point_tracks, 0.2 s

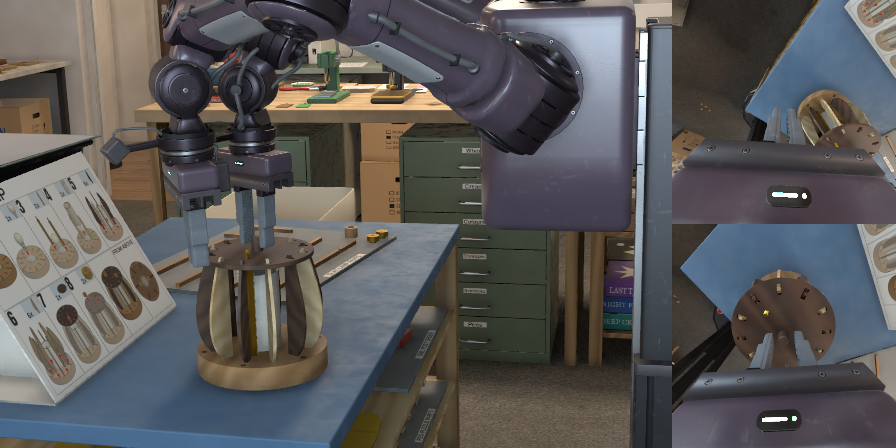R -110 17 1553, 4 97 24, -72 -14 68, 30. L -167 37 1364, 7 95 29, -33 -25 91, 8. Base. Camera 574, -4 -97 -24
0: (251.1, 149.8, 1.525)
1: (268.1, 237.8, 1.536)
2: (244.0, 232.6, 1.570)
10: (187.4, 157.9, 1.329)
11: (195.4, 250.4, 1.377)
12: (200.3, 256.8, 1.351)
base: (0.000, 0.000, 0.000)

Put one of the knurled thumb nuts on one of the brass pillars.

0: (254.0, 137.5, 1.534)
1: (270.8, 225.1, 1.545)
2: (246.9, 220.1, 1.579)
10: (187.4, 157.9, 1.329)
11: (195.3, 250.4, 1.377)
12: (200.4, 257.0, 1.351)
